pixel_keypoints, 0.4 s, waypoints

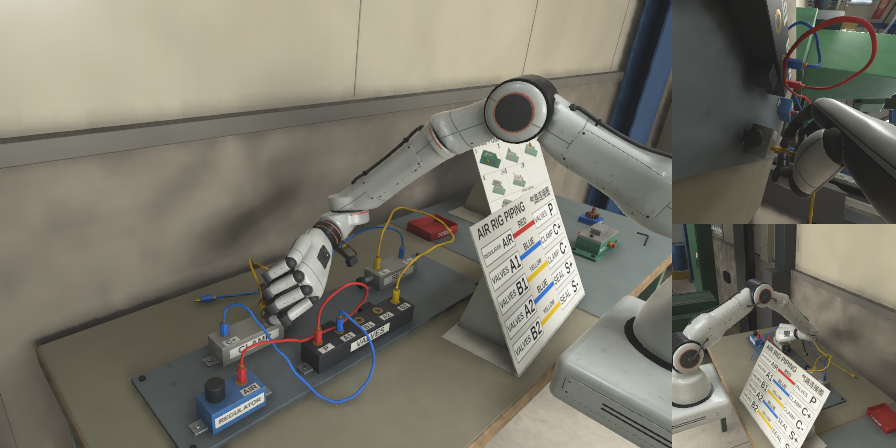R -154 169 943, -86 51 3, 22 42 -88, 0, tips 24 51 153, 29 79 156, 9 61 100, -14 57 89, -30 56 80. Base. Camera 627, 5 -91 -42

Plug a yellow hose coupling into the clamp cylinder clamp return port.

R470582514420628510422638503t503521490i501479487m500500492r500501493l500502495 B500499500
